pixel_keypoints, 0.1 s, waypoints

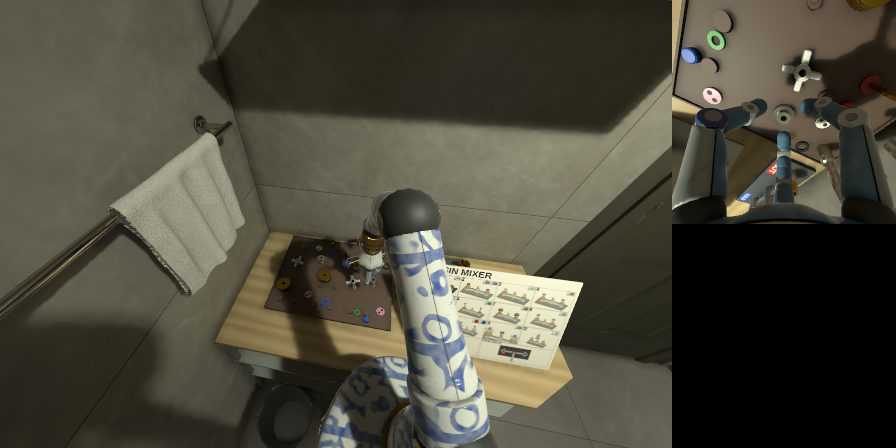R 114 189 876, -1 72 70, 12 -69 71, 45, tips 0 -30 147, 26 15 146, -26 15 147. Base. Camera 835, 0 -71 -71

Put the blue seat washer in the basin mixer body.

R511560473508603469510576480t500500500i500500500m500500500 B500500501
